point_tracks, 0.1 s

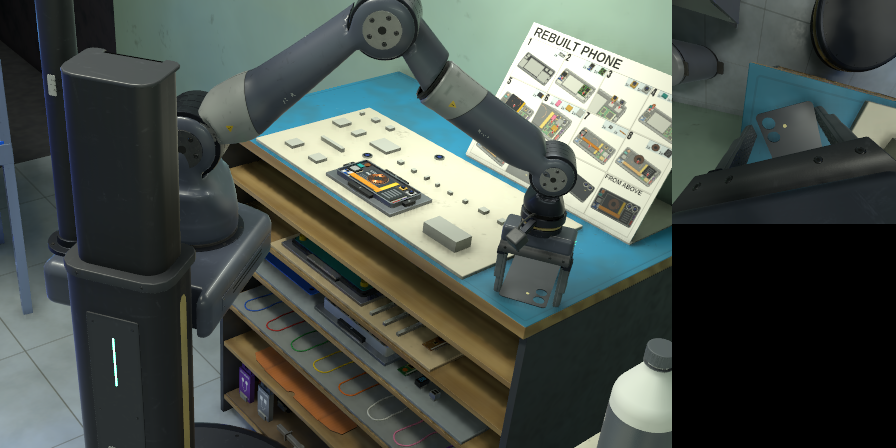R 312 108 1557, -7 86 51, -93 -24 28, 86. Base. Camera 879, 6 -86 -51
0: (539.8, 226.3, 1.496)
1: (559.4, 297.8, 1.542)
2: (495.1, 281.1, 1.572)
base: (0.000, 0.000, 0.000)

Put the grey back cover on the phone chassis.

0: (542.1, 225.9, 1.497)
1: (562.3, 296.8, 1.544)
2: (497.4, 281.9, 1.571)
